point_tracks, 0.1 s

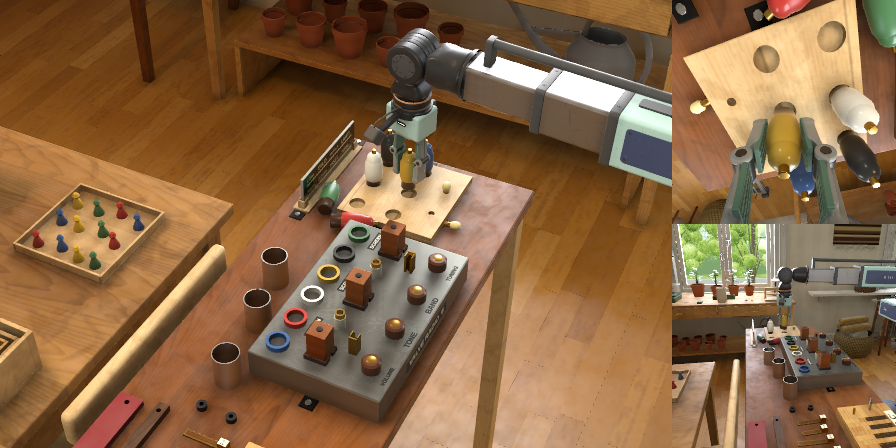R 128 -97 1846, 1 76 65, -73 -44 52, 30. Base. Camera 1204, -1 -76 -65
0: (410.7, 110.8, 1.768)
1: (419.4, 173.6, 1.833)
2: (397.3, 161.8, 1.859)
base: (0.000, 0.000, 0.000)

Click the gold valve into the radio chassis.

0: (400.3, 103.7, 1.715)
1: (402.7, 165.0, 1.788)
2: (393.9, 159.9, 1.799)
